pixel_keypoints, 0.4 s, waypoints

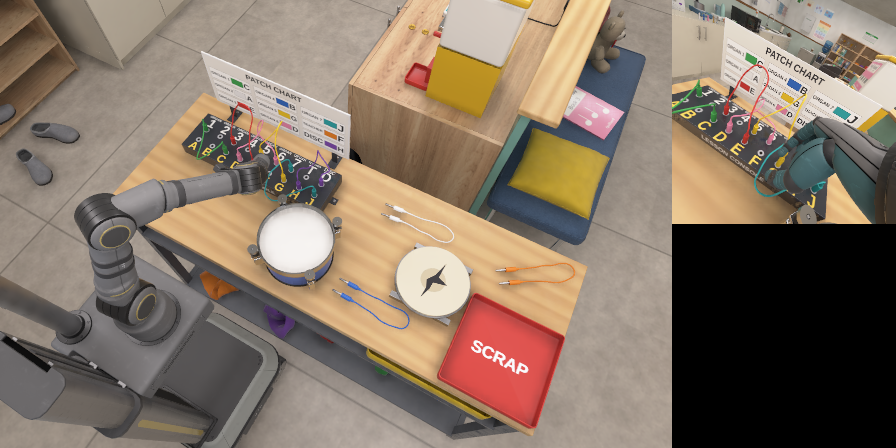R -223 -140 1261, -30 29 91, 46 -79 40, 13, tips 13 21 104, 13 57 105, 5 37 62. Base. Camera 1259, 0 -45 -89

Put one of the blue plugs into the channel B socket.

R426396499417429501421419498t500499500i500500500 B480402500
